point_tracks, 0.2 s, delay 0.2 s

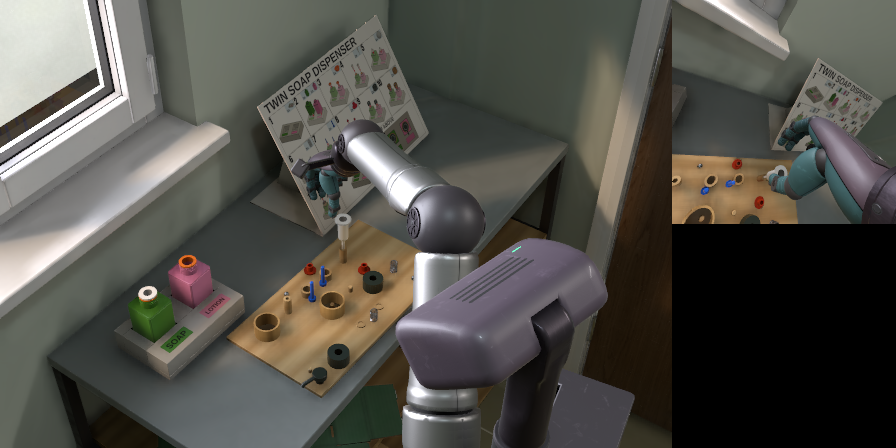R -20 -41 1802, 0 75 66, -45 -59 67, 44, tips 15 17 124, 24 76 125, 7 76 125, -10 40 66, -21 39 59. Base. Camera 1354, -1 -74 -67
0: (323.2, 149.0, 1.722)
1: (331.8, 210.9, 1.780)
2: (316.5, 190.8, 1.824)
3: (0.015, 0.017, 0.124)
4: (0.024, 0.076, 0.125)
5: (0.007, 0.076, 0.125)
6: (-0.010, 0.040, 0.066)
7: (-0.021, 0.039, 0.059)
base: (0.000, 0.000, 0.000)

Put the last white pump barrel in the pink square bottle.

0: (341.7, 156.2, 1.757)
1: (349.1, 216.7, 1.816)
2: (334.5, 196.5, 1.859)
4: (0.024, 0.077, 0.125)
7: (-0.021, 0.040, 0.059)
